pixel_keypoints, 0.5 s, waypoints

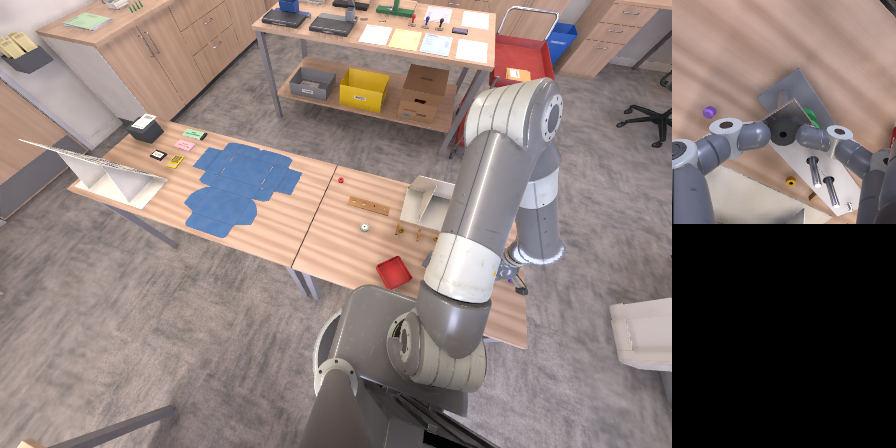R 513 183 818, 0 47 88, -97 20 -11, 22, tips 0 -24 157, 30 111 168, 0 21 159, -30 111 168. Base. Camera 1722, 0 -48 -88

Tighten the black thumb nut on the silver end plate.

R661559500640564511641585487t500499500i500502499m500501500r500502499 B500500500
